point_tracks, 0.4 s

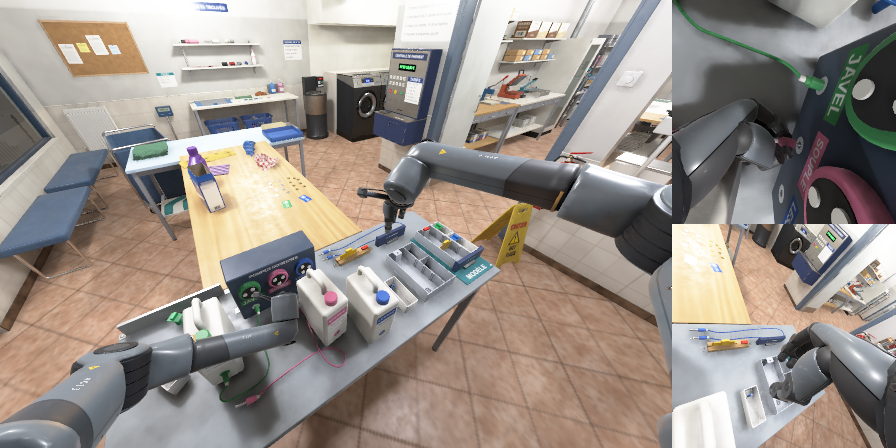R 157 -2 664, 1 78 63, 28 -61 74, 34, tips 17 22 124, 26 72 124, 6 72 124, -13 40 67. L -191 277 845, -6 -27 96, 17 -95 -26, 2, tips 18 -41 122, 25 -67 127, 6 -53 123, -13 -38 59. Base. Camera 1687, 0 -77 -63
0: (394.4, 186.8, 0.588)
1: (386.9, 228.1, 0.644)
2: (388.8, 217.0, 0.684)
3: (0.017, 0.022, 0.124)
4: (0.026, 0.072, 0.124)
5: (0.006, 0.072, 0.124)
6: (-0.013, 0.040, 0.067)
10: (278.6, 318.0, 0.730)
11: (284.7, 293.8, 0.842)
12: (284.0, 298.9, 0.848)
13: (0.018, -0.041, 0.122)
14: (0.025, -0.067, 0.127)
15: (0.006, -0.053, 0.123)
16: (-0.013, -0.038, 0.059)
base: (0.000, 0.000, 0.000)

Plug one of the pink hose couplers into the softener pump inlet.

0: (393.2, 186.6, 0.591)
1: (385.9, 227.8, 0.646)
2: (387.8, 216.8, 0.686)
3: (0.017, 0.021, 0.123)
4: (0.026, 0.073, 0.124)
6: (-0.013, 0.040, 0.066)
10: (278.5, 319.4, 0.727)
11: (284.4, 294.9, 0.839)
12: (283.8, 299.5, 0.844)
13: (0.022, -0.052, 0.119)
14: (0.024, -0.051, 0.123)
15: (0.006, -0.051, 0.122)
16: (-0.013, -0.037, 0.060)
base: (0.000, 0.000, 0.001)
